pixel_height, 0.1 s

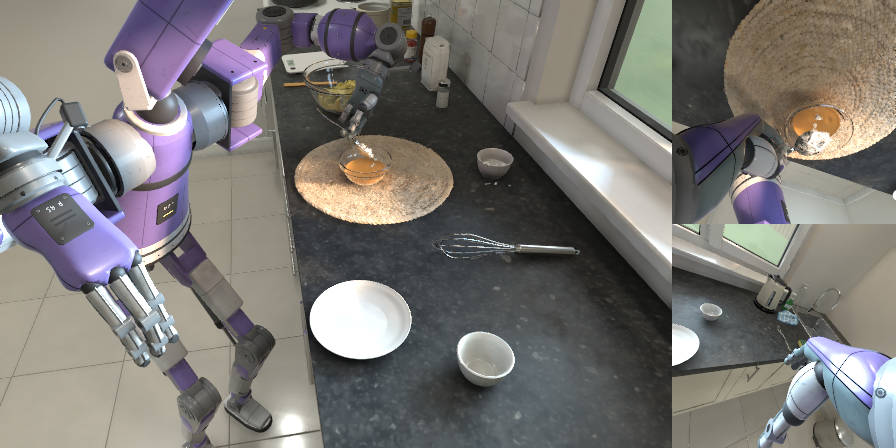R -220 374 332, 0 100 0, 81 0 -59, 96, tips 15 -12 123, 21 106 124, 4 106 125, -13 107 122. L 19 531 1018, -48 21 -85, 19 -92 -33, 0, tips 20 -65 113, 24 -73 126, 6 -69 126, -10 -40 66. Camera 654, -1 63 78, 100 2 0

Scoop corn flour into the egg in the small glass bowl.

R126310279t500500500i500500500 L350124125495494517500t500495496i499507499m500502499r500500500
